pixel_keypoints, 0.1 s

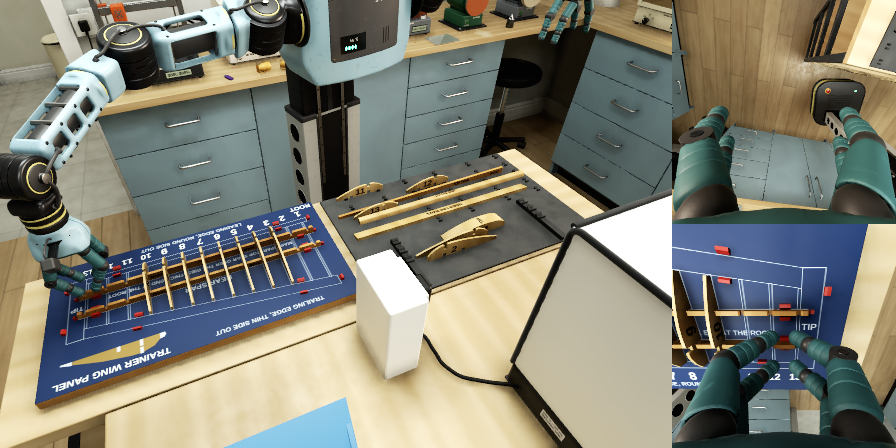R -441 99 746, 5 75 66, -92 28 -26, 10, tips 19 -13 131, 19 13 131, -19 13 131, -19 -13 131. L 597 -503 1102, 4 75 66, -83 39 -39, 112, tips 19 66 131, 19 -66 131, -19 -66 131, -19 66 131. Base. Camera 1482, -3 -75 -66

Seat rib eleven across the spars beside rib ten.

R224498498267570498245579496t500500500i500500500r500500500 L745142508713222507743207508 B500502500
